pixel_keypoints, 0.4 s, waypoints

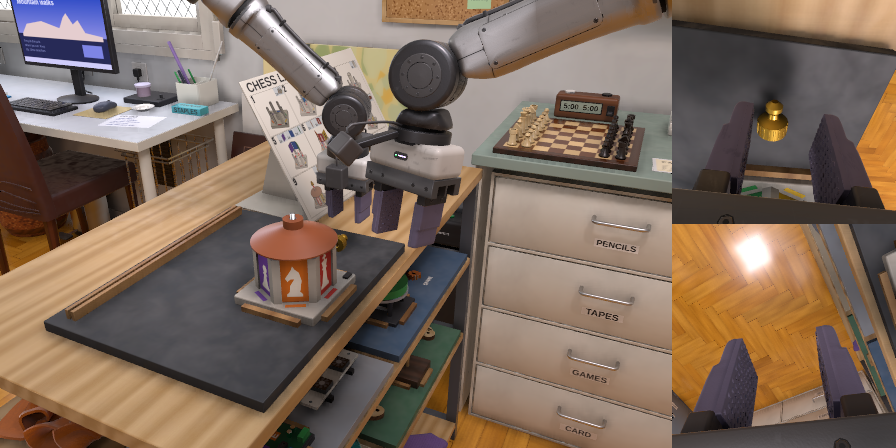R 78 5 699, -12 95 30, -70 -29 65, 44. L 22 -24 1045, 2 90 43, 86 20 -47, 42. Base. Camera 513, -2 -90 -43

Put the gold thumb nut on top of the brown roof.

R583351500 L508419525520517528497510518 B500500500
